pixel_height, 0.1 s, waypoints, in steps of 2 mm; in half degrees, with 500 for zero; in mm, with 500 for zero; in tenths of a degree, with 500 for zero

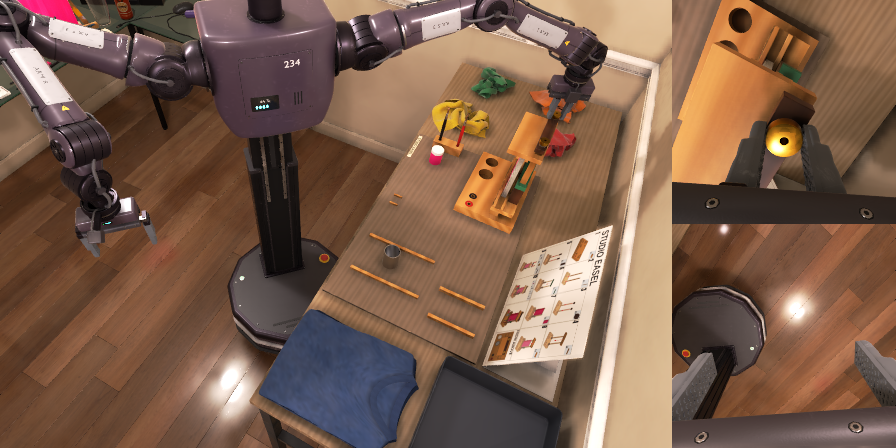R -436 841 574, 0 100 0, -95 0 -30, 110. L 697 877 1102, 0 100 0, 99 1 -11, 27. Base. Camera 2000, 3 80 61, 100 -3 0

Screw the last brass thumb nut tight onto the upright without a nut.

R124243579500500500500 L555113561499575500473 B500500500
